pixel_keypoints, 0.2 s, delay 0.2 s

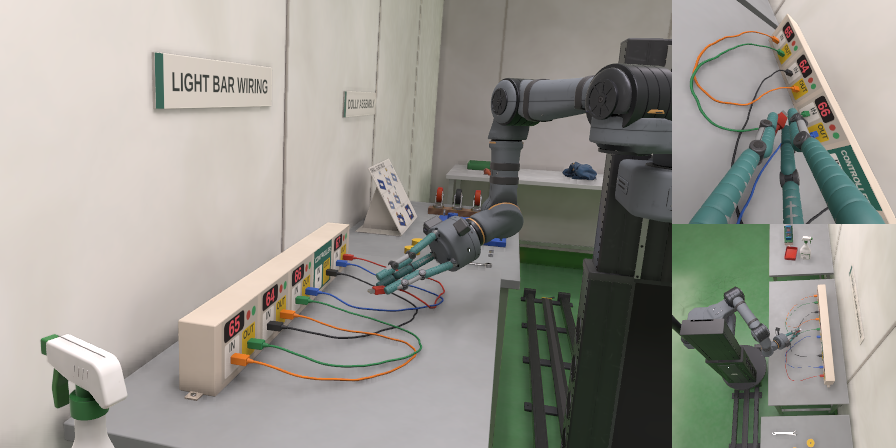R 97 113 1187, -85 44 -31, -32 -88 -36, 20. Base. Camera 442, 4 -98 -21

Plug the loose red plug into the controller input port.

R587539519535582542530562548 B500500500
